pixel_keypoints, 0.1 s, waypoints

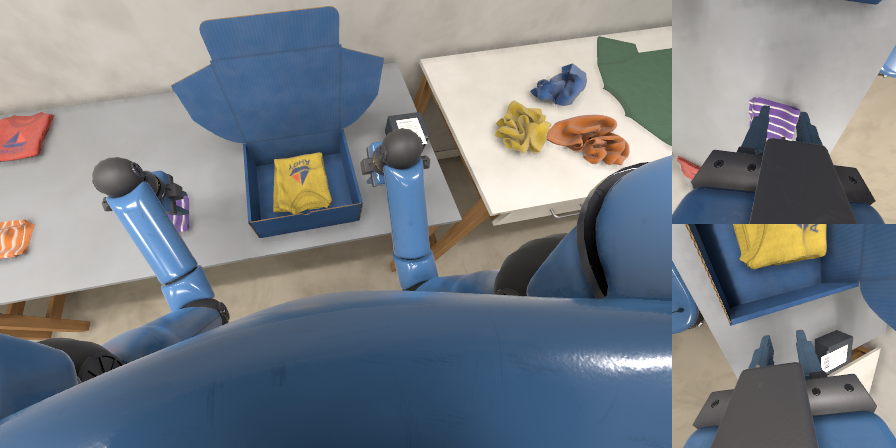R 94 -139 730, -12 0 99, -17 -99 -2, 35. L -417 -56 728, -5 13 99, 19 97 -12, 40. Base. Camera 1594, 0 -40 -92

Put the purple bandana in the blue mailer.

R555411490544444490540414493 L302472532332501526329469526
